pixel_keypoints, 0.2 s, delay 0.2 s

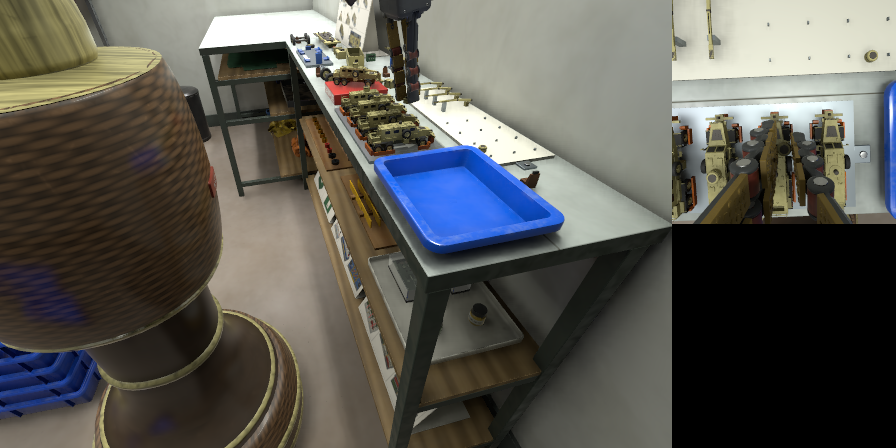R 133 -242 590, 22 74 64, 22 60 -77, 13. Base. Camera 1052, -4 -78 -62

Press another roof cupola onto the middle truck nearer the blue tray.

R545186506551296502556302510 B500500500
